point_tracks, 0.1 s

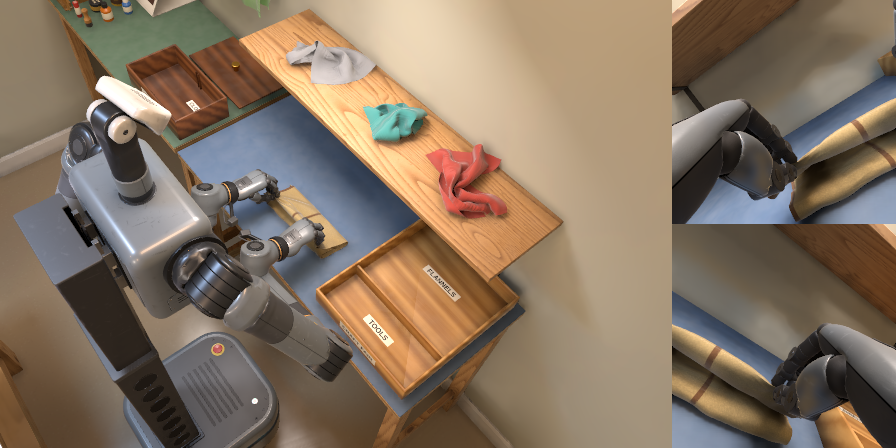R -69 32 1611, 35 16 92, 71 -69 -15, 0, tips 16 43 122, 24 56 125, 6 55 123, -13 50 121. L -182 -84 1683, 44 26 86, -65 75 11, 0, tips 17 -40 122, 24 -54 125, 6 -51 123, -13 -48 121. Base. Camera 2259, 5 -57 -82
0: (292.0, 227.7, 1.500)
1: (307.6, 236.9, 1.613)
2: (312.7, 232.0, 1.610)
3: (0.016, 0.043, 0.122)
4: (0.024, 0.056, 0.125)
5: (0.006, 0.055, 0.123)
6: (-0.013, 0.050, 0.121)
10: (248.5, 180.6, 1.580)
11: (269.8, 196.6, 1.684)
12: (274.3, 191.4, 1.682)
13: (0.017, -0.040, 0.122)
14: (0.024, -0.054, 0.125)
15: (0.006, -0.051, 0.123)
16: (-0.013, -0.048, 0.121)
base: (0.000, 0.000, 0.000)

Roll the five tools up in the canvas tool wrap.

0: (288.3, 233.4, 1.508)
1: (305.2, 241.1, 1.620)
2: (310.1, 236.1, 1.616)
3: (0.020, 0.063, 0.113)
4: (0.023, 0.041, 0.118)
5: (0.006, 0.050, 0.121)
10: (244.9, 186.7, 1.586)
11: (267.7, 200.5, 1.690)
12: (271.9, 195.2, 1.687)
13: (0.020, -0.061, 0.113)
14: (0.023, -0.038, 0.118)
15: (0.006, -0.046, 0.121)
